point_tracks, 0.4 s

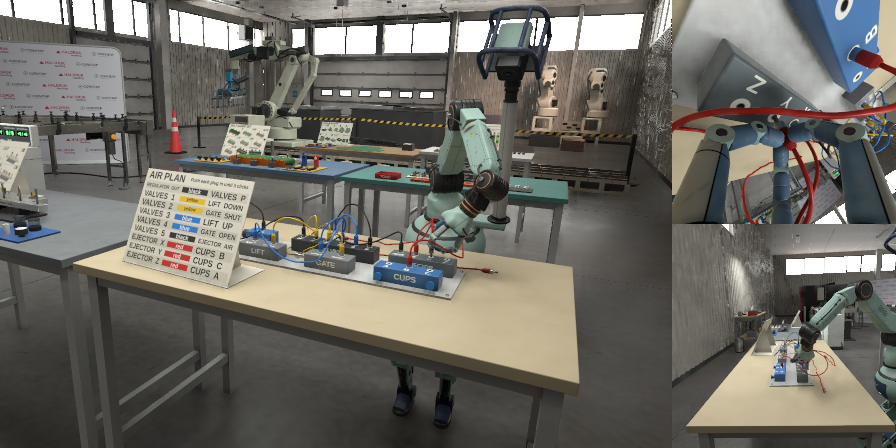R 291 72 1446, -59 71 38, -77 -64 1, 8, tips 0 -9 130, 13 6 133, -13 4 133. Base. Camera 510, 3 -97 -25
0: (458.5, 218.2, 1.400)
1: (434.9, 249.7, 1.445)
2: (427.6, 243.7, 1.446)
3: (0.000, -0.009, 0.130)
4: (0.013, 0.006, 0.133)
5: (-0.013, 0.004, 0.133)
base: (0.000, 0.000, 0.000)

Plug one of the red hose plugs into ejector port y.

0: (458.2, 219.7, 1.400)
1: (433.6, 250.3, 1.446)
2: (428.5, 246.1, 1.446)
3: (0.000, -0.007, 0.129)
4: (0.003, 0.002, 0.127)
5: (-0.004, 0.002, 0.128)
